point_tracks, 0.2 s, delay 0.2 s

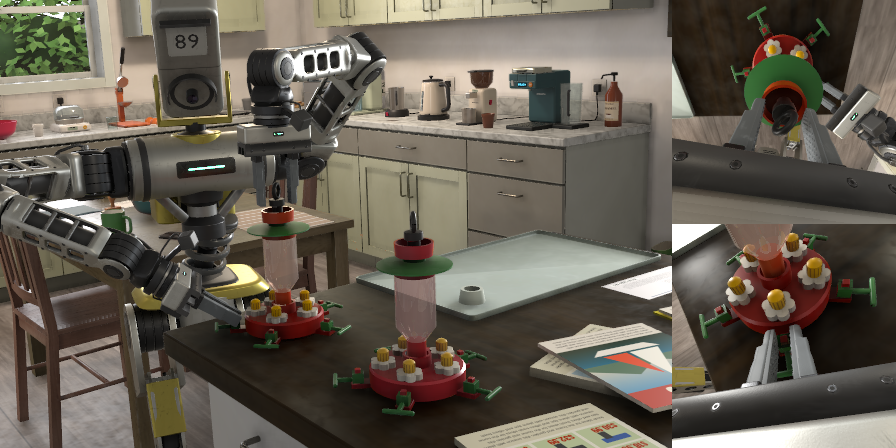R -174 155 1405, 84 49 23, 14 21 -97, 15. L -97 -44 1371, 3 97 22, -93 11 -36, 42. Base. Camera 486, -5 -97 -22
0: (168.8, 281.2, 1.378)
1: (231.7, 311.9, 1.422)
2: (232.2, 318.5, 1.389)
10: (272.4, 123.0, 1.344)
11: (257.6, 198.0, 1.360)
12: (293.6, 194.3, 1.382)
base: (0.000, 0.000, 0.000)

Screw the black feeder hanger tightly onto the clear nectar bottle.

0: (168.8, 281.2, 1.378)
1: (231.8, 313.2, 1.415)
2: (232.1, 317.1, 1.396)
10: (272.2, 122.9, 1.344)
11: (269.4, 196.8, 1.366)
12: (282.0, 195.3, 1.375)
